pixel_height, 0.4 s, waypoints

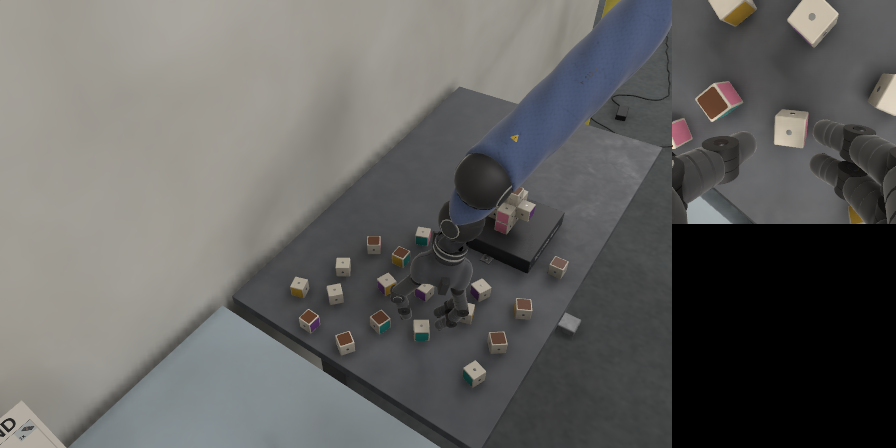R 100 939 699, -21 98 1, 98 21 -5, 45, tips 0 -34 177, 15 33 178, -15 33 178. Base. Camera 1013, -6 70 72, 100 8 0

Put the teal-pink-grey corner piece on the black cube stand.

R421323038500500501496t500503500i500498500m500497500 B500500500
